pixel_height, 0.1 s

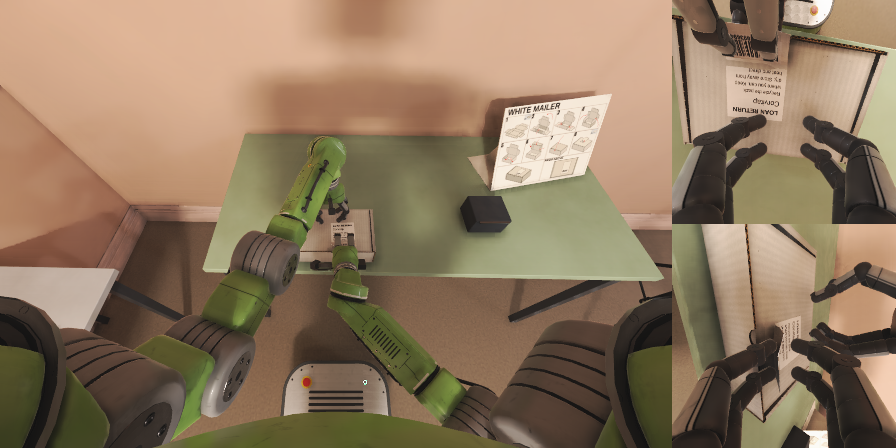R 23 707 381, -1 57 82, -1 -82 57, 15, tips 18 -15 146, 18 16 147, -18 16 147, -18 -17 147. L -21 697 480, 0 100 -3, -99 0 -11, 39, tips 18 28 146, 18 -28 147, -18 -28 146, -18 28 147. Base. Head 0 57. Camera 811, 0 84 54, 100 0 0

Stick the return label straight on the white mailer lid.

R342243103499499500501t500500500i500500500r500500500 L327214115492473500499t500500500i500500500m500500500r500500500 B500500500
